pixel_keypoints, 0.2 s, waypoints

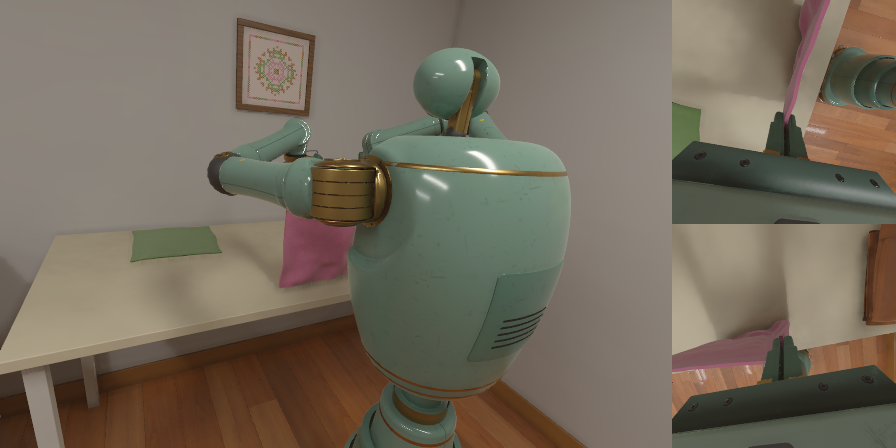R 81 -77 1168, -22 85 48, 86 -7 51, 3. L -126 -62 1054, -6 92 39, 49 37 -79, 4. Base. Camera 564, 11 -94 -31

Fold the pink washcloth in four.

R533423497523471498526471493 L460419494462478492457473499 B500500500
